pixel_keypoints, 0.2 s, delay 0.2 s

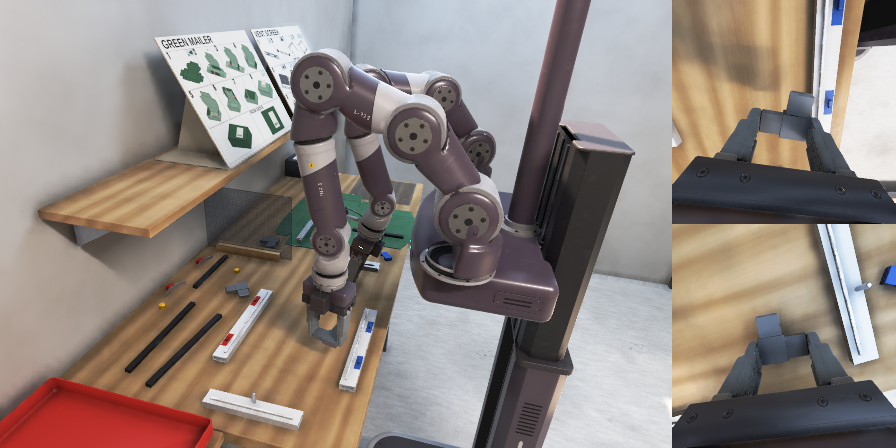R 49 125 1202, -28 81 51, 40 -39 83, 56. L -17 222 920, -4 90 44, 88 24 -41, 56. Base. Camera 681, 4 -90 -44

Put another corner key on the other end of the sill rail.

R528492487510554498528544479 L492587500505668502477652498 B500500500
